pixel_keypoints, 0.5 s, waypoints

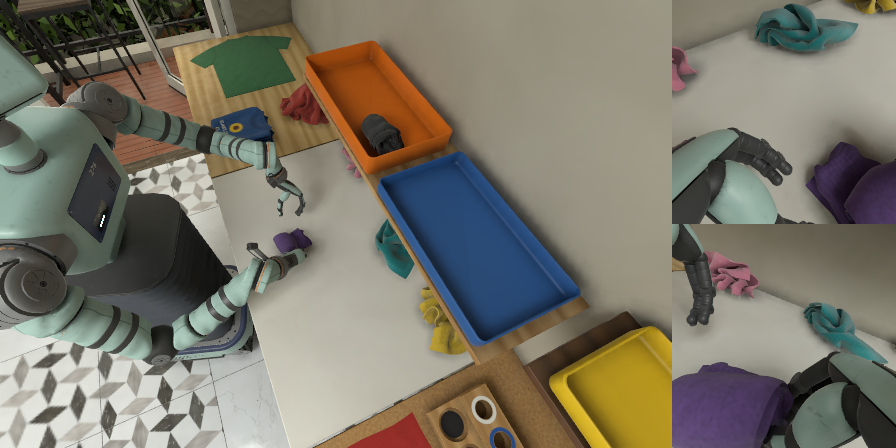R -126 96 963, -12 7 99, 94 -32 13, 8, tips 13 27 105, 18 48 105, 4 48 106. L -147 -36 997, -19 89 41, -84 7 -54, 46, tips 12 -10 104, 18 -68 105, 3 -68 105. Base. Camera 1696, 1 -51 -86

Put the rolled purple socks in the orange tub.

R474539512457544495463543500t500503499i500498499m500501500 L445431477440487501463479486t501503500i500498500m500498500
